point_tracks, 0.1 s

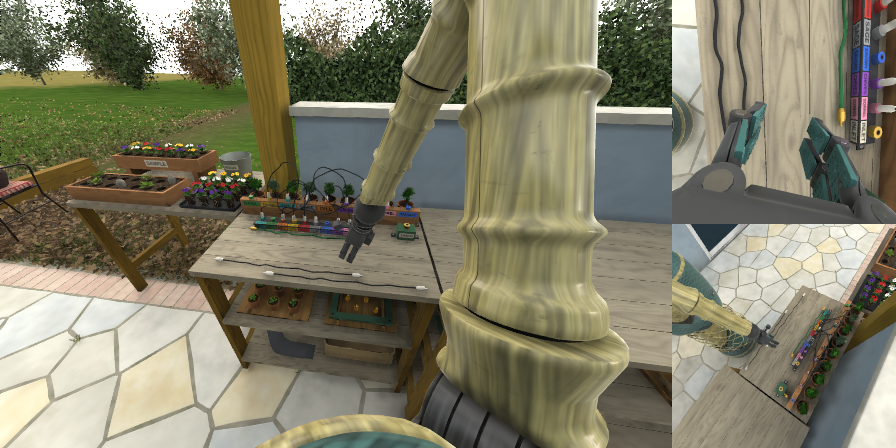R 50 92 796, -18 58 80, 43 -69 59, 56. Base. Head -36 35. Camera 616, 0 -82 -57
0: (358.0, 230.2, 0.701)
1: (344.9, 257.1, 0.774)
2: (353.2, 241.0, 0.819)
base: (0.000, 0.000, 0.000)
head: (-0.626, 0.611)

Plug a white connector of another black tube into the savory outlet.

0: (356.4, 230.6, 0.700)
1: (346.5, 261.2, 0.762)
2: (352.7, 244.9, 0.813)
